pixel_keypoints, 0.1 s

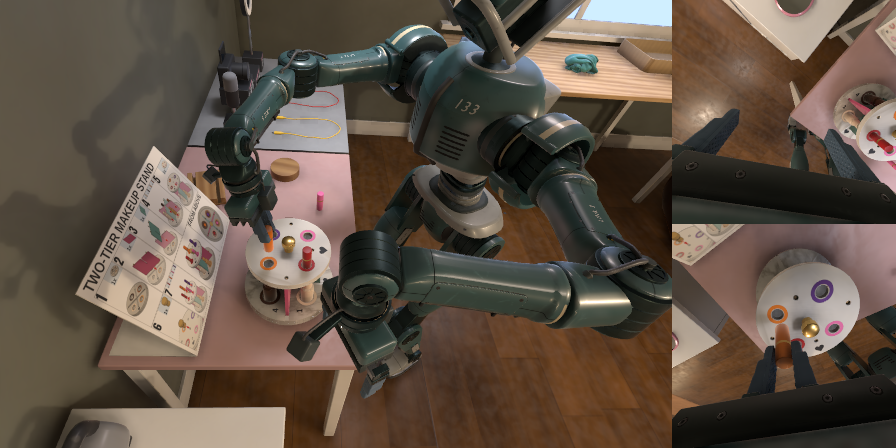R -143 17 748, 17 70 69, 24 -71 66, 20. L 17 184 528, -8 67 74, -45 -69 57, 110. Base. Camera 836, 8 -67 -74

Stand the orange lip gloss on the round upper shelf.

R411462528427534527433516521 L521625500 B500500500
